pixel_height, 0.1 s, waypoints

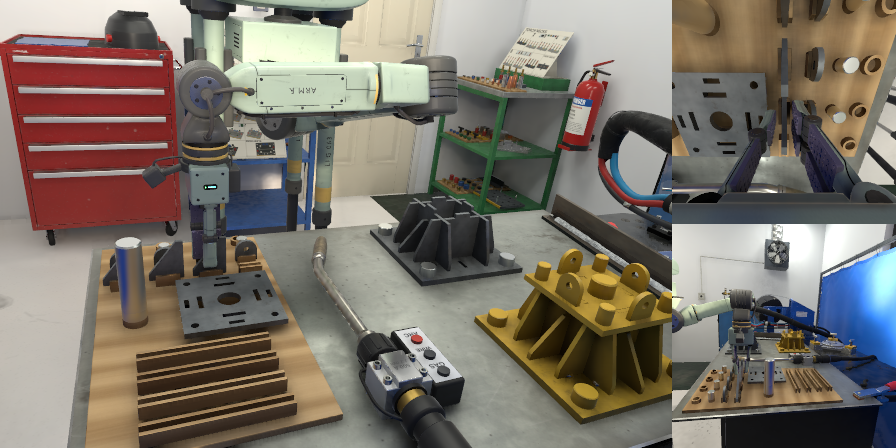R -169 366 687, 0 100 0, -36 0 93, 20. Base. Camera 432, 3 40 91, 100 -8 0

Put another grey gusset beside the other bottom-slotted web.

R208256057501501500480 B499500500
